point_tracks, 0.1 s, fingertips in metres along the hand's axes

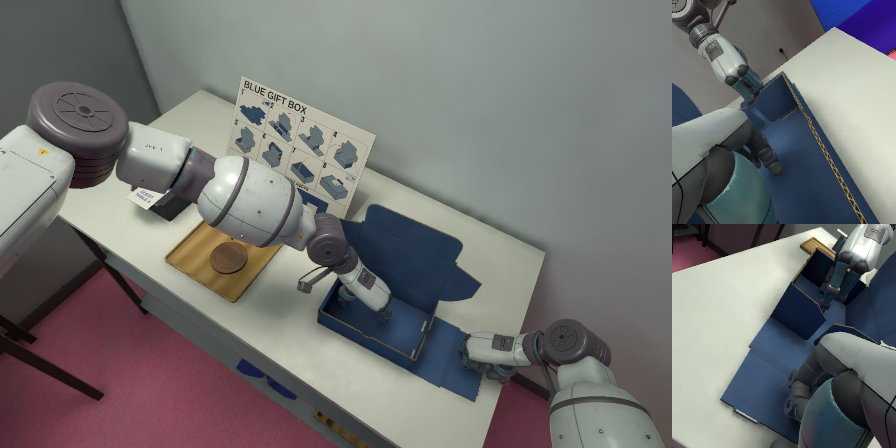R 321 334 885, 0 62 78, -88 -37 30, 4, tips 24 24 133, 29 44 91, 9 54 93. L 68 206 926, -3 53 85, -91 -37 20, 48, tips 23 -11 154, 21 -105 155, 8 -54 93. Camera 883, 7 -60 -80
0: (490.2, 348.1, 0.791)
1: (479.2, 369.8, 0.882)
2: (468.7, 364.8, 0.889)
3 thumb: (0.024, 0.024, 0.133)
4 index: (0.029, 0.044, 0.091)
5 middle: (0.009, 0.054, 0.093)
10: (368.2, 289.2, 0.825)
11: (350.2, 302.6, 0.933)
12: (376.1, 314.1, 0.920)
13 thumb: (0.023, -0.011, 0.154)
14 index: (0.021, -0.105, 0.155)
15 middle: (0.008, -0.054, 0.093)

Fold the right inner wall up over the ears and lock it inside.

0: (487.1, 346.1, 0.797)
1: (476.4, 368.1, 0.887)
2: (466.0, 363.1, 0.894)
3 thumb: (0.024, 0.023, 0.134)
4 index: (0.029, 0.044, 0.090)
10: (364.5, 293.2, 0.843)
11: (350.1, 307.4, 0.950)
12: (369.8, 316.3, 0.939)
13 thumb: (0.024, -0.021, 0.154)
14 index: (0.023, -0.091, 0.154)
